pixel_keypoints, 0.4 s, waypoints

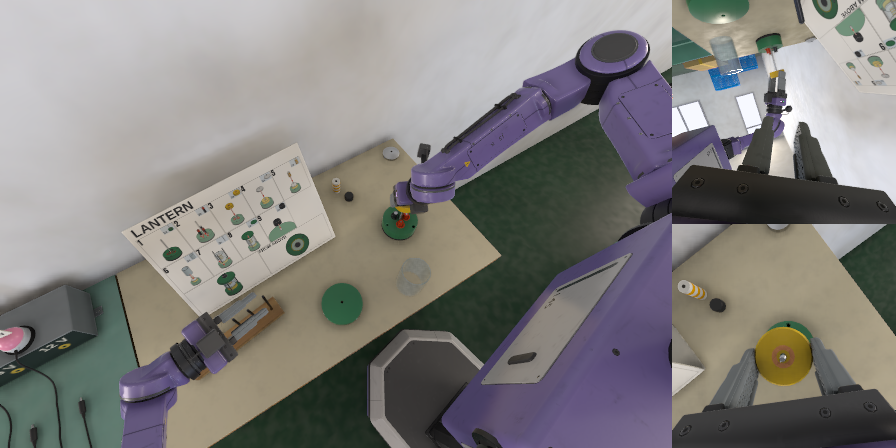R 182 -61 786, -1 9 100, 100 -9 1, 61. L -156 158 592, 72 -54 44, -59 -81 -3, 27. Base. Camera 814, -3 -47 -88

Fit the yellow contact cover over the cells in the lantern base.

R577470572553482561579478561 L363687500412606500426635500 B500500500
